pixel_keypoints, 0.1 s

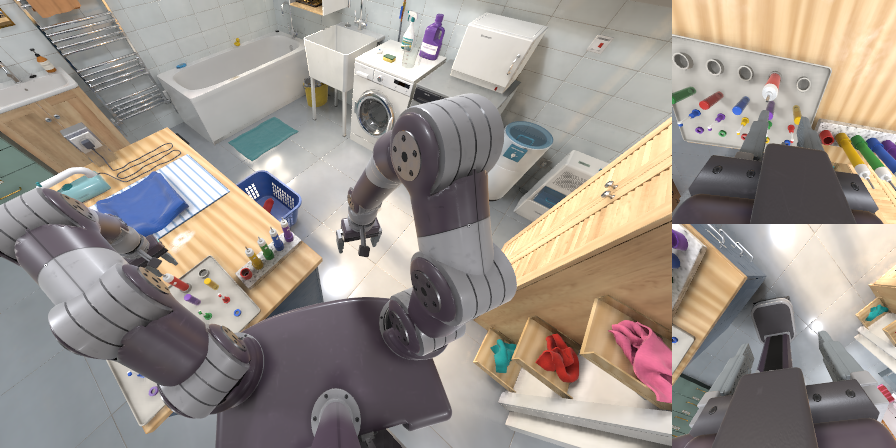R 64 63 703, 0 54 84, 98 -17 11, 94. L -550 137 741, 1 55 84, 66 -63 41, 42. Base. Camera 896, 0 -54 -84

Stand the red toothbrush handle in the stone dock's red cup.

R523497500 L295544508332558507312578507 B500500500
